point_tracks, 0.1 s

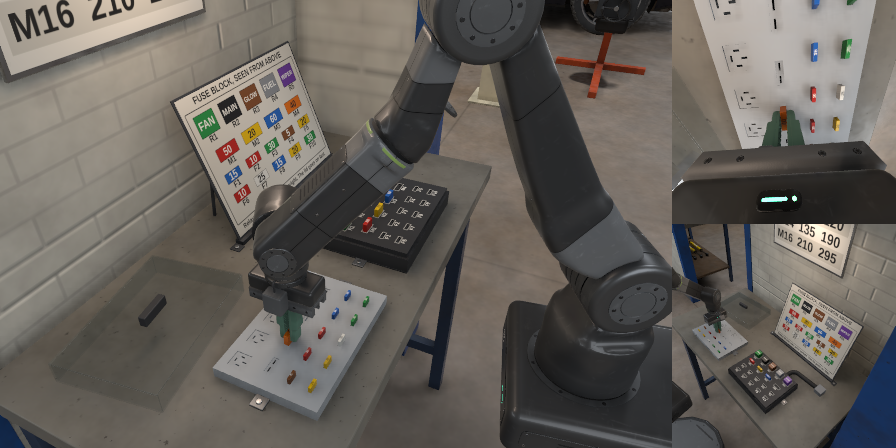R -74 174 855, 1 82 58, 90 25 -36, 8. Base. Camera 653, -1 -82 -58
0: (285.1, 273.9, 0.786)
1: (282.2, 327.1, 0.860)
2: (297.0, 332.6, 0.850)
base: (0.000, 0.000, 0.000)

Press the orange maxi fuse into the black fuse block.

0: (285.0, 262.0, 0.773)
1: (284.0, 317.8, 0.846)
2: (294.8, 321.7, 0.839)
